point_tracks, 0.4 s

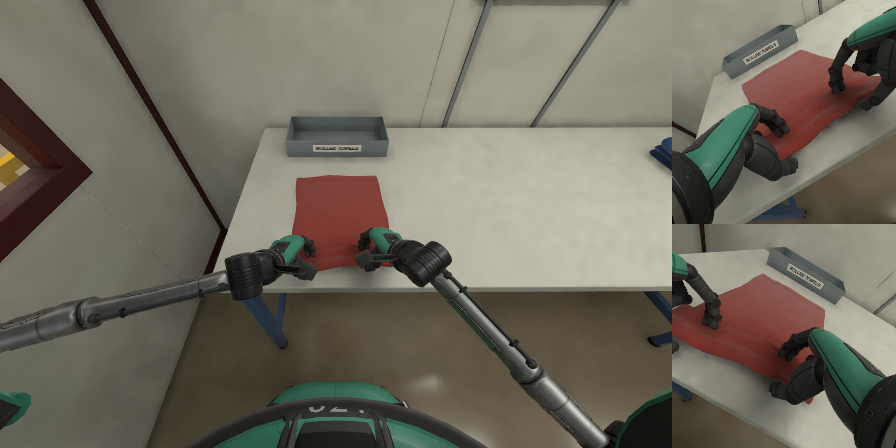R 77 83 608, -26 54 80, -10 -84 53, 43, tips 15 18 124, 24 76 125, 6 76 125, -10 40 66, -21 39 60. L -71 100 594, 28 54 80, -11 84 -53, 43, tips 15 -18 124, 23 -76 125, 7 -75 125, -10 -41 66, -21 -39 59. Base. Head 0 46. Camera 1340, 0 -64 -77
0: (385.3, 231.7, 0.512)
1: (367.3, 267.1, 0.591)
2: (363.2, 244.6, 0.625)
3: (0.015, 0.018, 0.124)
4: (0.024, 0.076, 0.125)
5: (0.006, 0.076, 0.125)
6: (-0.010, 0.040, 0.066)
7: (-0.021, 0.039, 0.060)
10: (285.6, 240.1, 0.498)
11: (304.6, 275.1, 0.577)
12: (308.9, 251.7, 0.611)
13: (0.015, -0.018, 0.124)
14: (0.023, -0.076, 0.125)
15: (0.007, -0.075, 0.125)
16: (-0.010, -0.041, 0.066)
17: (-0.021, -0.039, 0.059)
base: (0.000, 0.000, 0.000)
head: (-0.001, 0.799)

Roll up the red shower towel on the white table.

0: (384.8, 228.5, 0.517)
1: (366.7, 263.1, 0.597)
2: (363.4, 245.3, 0.626)
3: (0.015, 0.024, 0.124)
4: (0.024, 0.069, 0.125)
5: (0.006, 0.069, 0.125)
10: (286.3, 237.2, 0.502)
11: (305.0, 270.9, 0.582)
12: (308.4, 252.8, 0.610)
13: (0.015, -0.024, 0.124)
14: (0.023, -0.067, 0.125)
15: (0.007, -0.070, 0.125)
17: (-0.021, -0.040, 0.059)
